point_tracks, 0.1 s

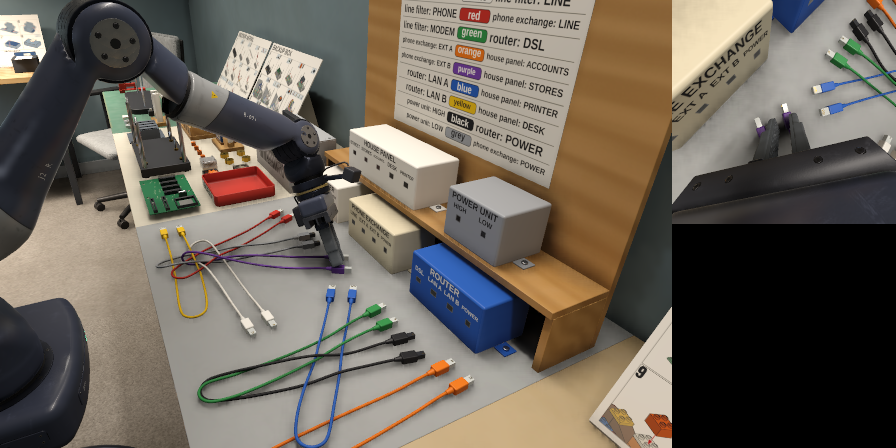R 1 62 854, 33 93 12, -12 17 -98, 18. Base. Camera 486, 1 -88 -48
0: (313.7, 195.5, 0.839)
1: (336.7, 254.2, 0.872)
2: (334.4, 259.1, 0.835)
base: (0.000, 0.000, 0.000)

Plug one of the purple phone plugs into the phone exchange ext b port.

0: (313.2, 197.2, 0.838)
1: (336.2, 255.8, 0.872)
2: (333.9, 260.8, 0.835)
